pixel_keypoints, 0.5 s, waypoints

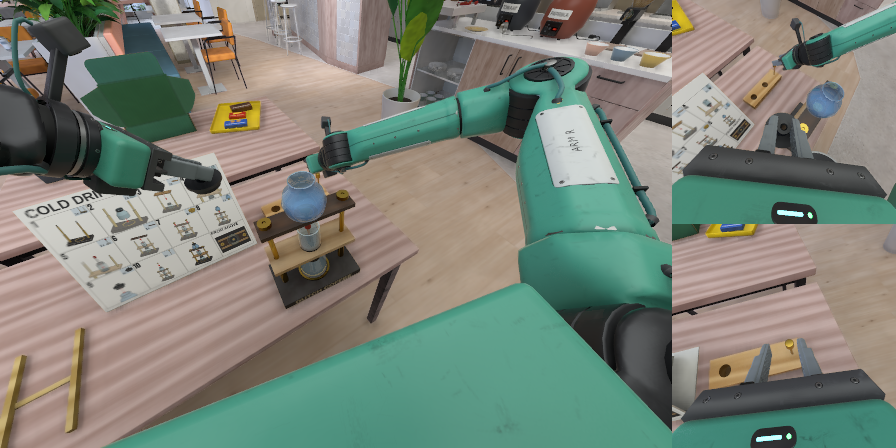R -59 -186 730, -32 -6 95, 89 -35 28, 38. L -211 -82 341, 37 -2 93, 85 41 -33, 19. Base. Camera 1362, 0 -64 -77

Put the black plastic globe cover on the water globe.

R492402501 L404371504475418497466410483 B500500500
